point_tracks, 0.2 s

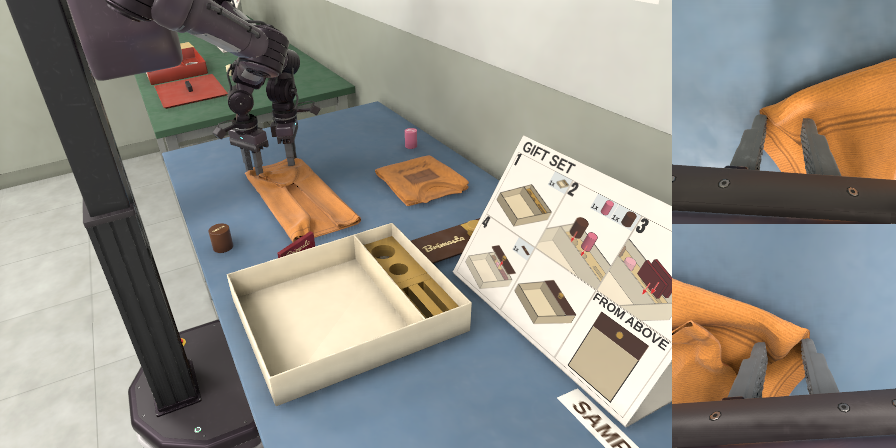R -235 -158 1572, 10 84 53, -77 -28 58, 32. L -129 -193 1608, 10 84 53, -5 54 -84, 32. Base. Camera 706, -9 -84 -54
0: (245.6, 129.1, 1.508)
1: (259.4, 170.0, 1.557)
2: (247.1, 166.0, 1.587)
10: (285.0, 119.1, 1.544)
11: (290.0, 161.4, 1.586)
12: (292.1, 153.6, 1.630)
base: (0.000, 0.000, 0.000)

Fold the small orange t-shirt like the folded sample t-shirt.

0: (245.7, 129.8, 1.508)
1: (259.4, 170.6, 1.557)
2: (247.2, 166.6, 1.587)
10: (285.0, 120.0, 1.546)
11: (290.0, 162.1, 1.589)
12: (292.1, 154.3, 1.632)
base: (0.000, 0.000, 0.001)
